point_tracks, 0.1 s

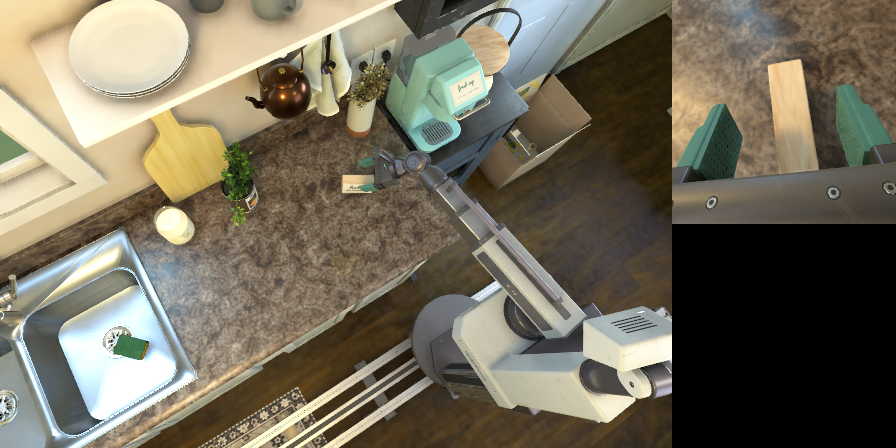R 94 -156 1418, -84 18 51, -1 -95 30, 76. Base. Camera 2326, 4 -31 -95
0: (397.8, 166.0, 1.356)
1: (364.5, 188.7, 1.404)
2: (363.5, 161.5, 1.432)
base: (0.000, 0.000, 0.000)

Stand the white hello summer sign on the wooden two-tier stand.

0: (397.7, 166.3, 1.358)
1: (364.4, 188.9, 1.406)
2: (363.4, 161.8, 1.434)
